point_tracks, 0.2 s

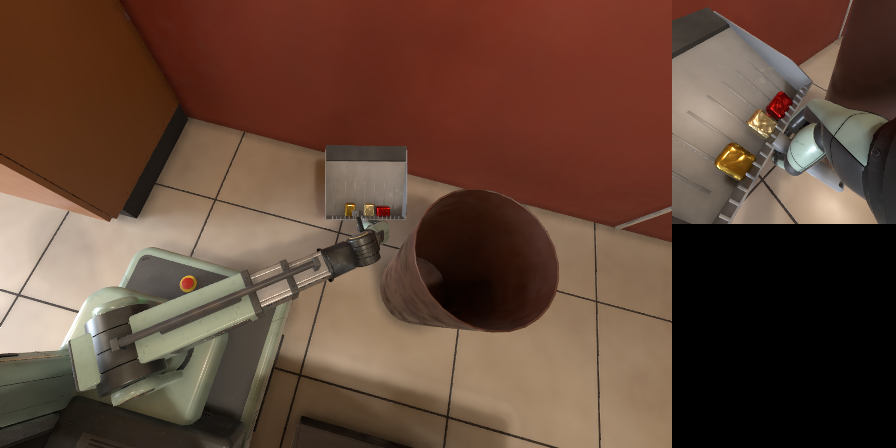R 88 4 979, -39 -14 91, 92 -11 37, 0, tips 19 34 123, 26 47 124, 5 38 118, -10 44 55. Camera 1196, 5 -33 -94
0: (383.5, 230.8, 0.870)
1: (360.3, 224.7, 0.975)
2: (366.0, 224.0, 0.983)
3: (0.019, 0.034, 0.123)
4: (0.026, 0.047, 0.124)
5: (0.005, 0.038, 0.118)
6: (-0.010, 0.044, 0.055)

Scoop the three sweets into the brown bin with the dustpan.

0: (384.2, 227.3, 0.800)
1: (357.0, 225.3, 0.903)
2: (362.8, 223.6, 0.911)
3: (0.018, 0.059, 0.112)
4: (0.020, 0.037, 0.119)
6: (-0.010, 0.043, 0.055)
